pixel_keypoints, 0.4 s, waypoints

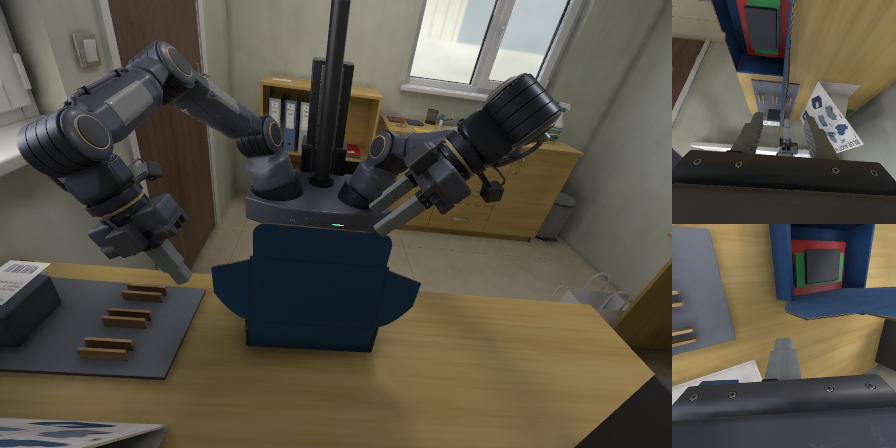R -241 78 494, 35 78 51, 93 -32 -17, 0. L 68 -12 478, -74 58 34, 3 54 -84, 50. Base. Camera 560, 12 -84 -53

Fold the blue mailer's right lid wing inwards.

R294484499340579498352573498 L612409501 B500500500
